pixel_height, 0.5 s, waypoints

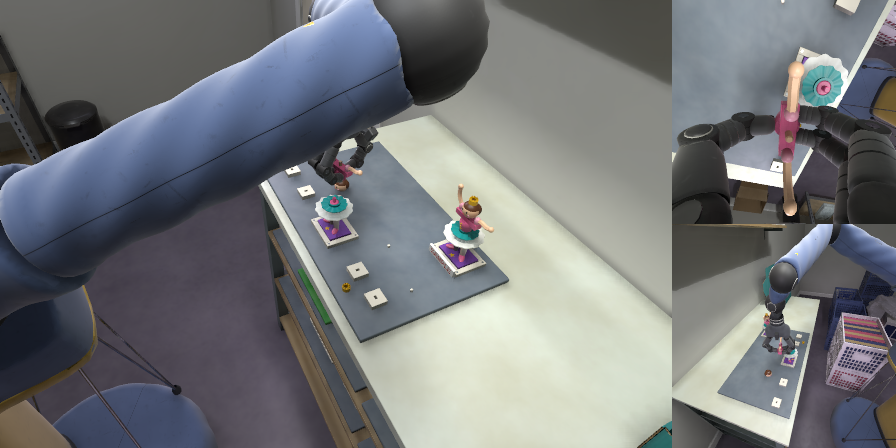R 19 635 828, -4 100 -1, -77 -4 -64, 18, tips 0 -21 157, 15 20 159, -15 20 160. Camera 764, 1 69 72, 100 -1 0

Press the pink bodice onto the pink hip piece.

R334189134499531502485t500515492i500486493m500484492
